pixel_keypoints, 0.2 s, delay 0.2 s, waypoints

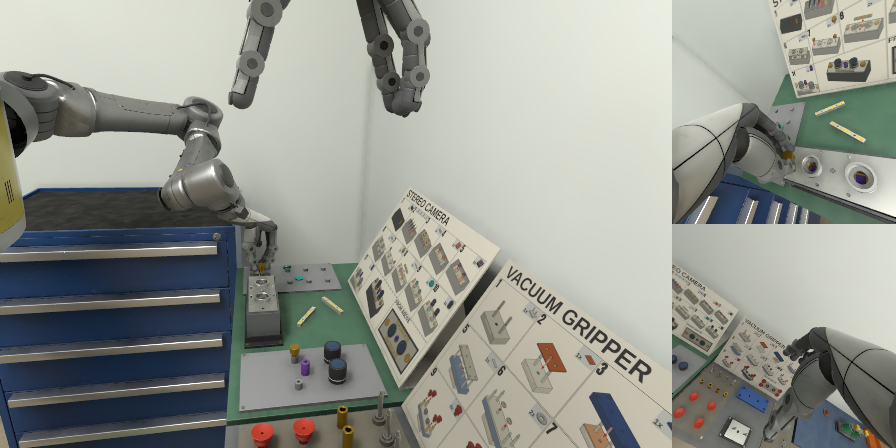R -11 -101 326, -4 95 32, 98 -2 19, 104, tips 9 -10 133, 25 112 135, 7 113 135, -11 113 131. L -172 90 959, -4 95 32, -63 22 -74, 8, tips 16 -37 135, 27 -63 136, 7 -60 134, -12 -47 60. Base. Camera 509, 4 -95 -32

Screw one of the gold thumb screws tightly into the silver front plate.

R491092498404300499561308499 L423484473420562478428559472t502485495i497511496m500506497r500500500 B501500500
